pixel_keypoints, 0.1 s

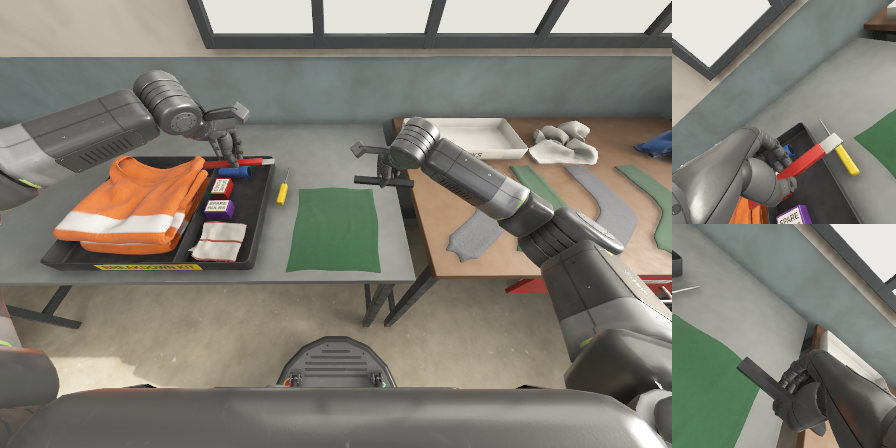R 131 -123 638, 0 57 82, 0 -82 57, 14, tips 15 34 123, 19 64 125, 4 63 124, -13 61 121, -28 63 110. L -260 -167 583, 0 57 82, 5 82 -57, 12, tips 15 -32 125, 21 -59 125, 4 -59 125, -12 -58 121, -28 -57 109. Base. Head 0 52. Camera 559, 0 -57 -82

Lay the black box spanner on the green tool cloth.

R549382496542439504541432491t502535483i501472487m500489495r501495498l500500500 L380336499400406505401399493t502472489i499518492m500505498r500503499l500500500 B500500500
